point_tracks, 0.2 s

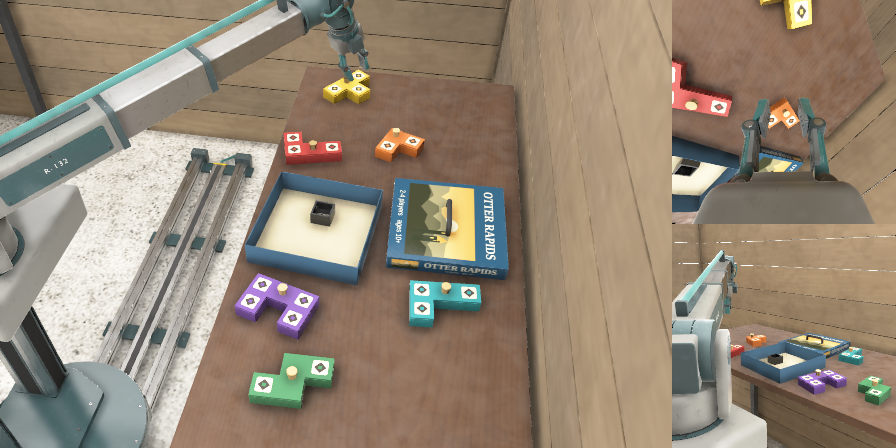R 50 -385 1617, 24 50 83, 78 -61 14, 37. Camera 1072, 1 -70 -71
0: (344.0, 32.0, 1.517)
1: (346.3, 74.5, 1.613)
2: (364.0, 61.3, 1.621)

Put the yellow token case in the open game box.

0: (337.2, 31.0, 1.569)
1: (339.4, 68.4, 1.674)
2: (360.2, 60.4, 1.667)
